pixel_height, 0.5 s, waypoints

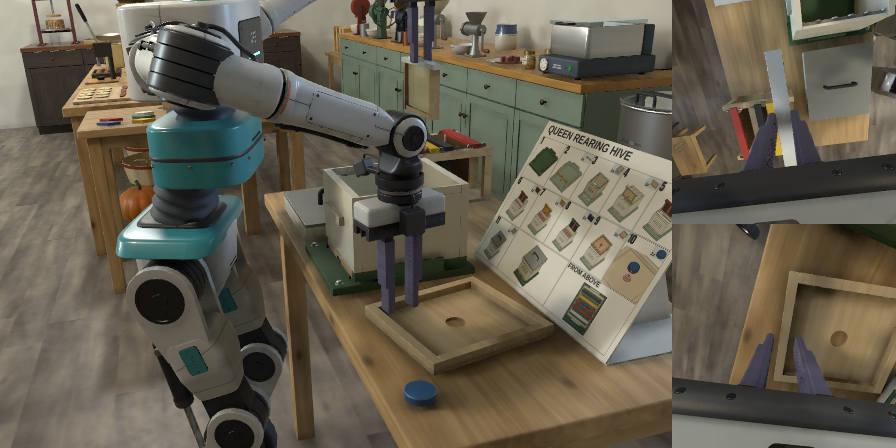R 80 455 868, 0 100 0, 90 0 44, 30. L 185 159 1466, 1 100 1, -96 1 -27, 21. Base. Camera 529, -1 35 94, 100 4 0

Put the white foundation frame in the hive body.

R399300074 L384075354499500500479 B500500500
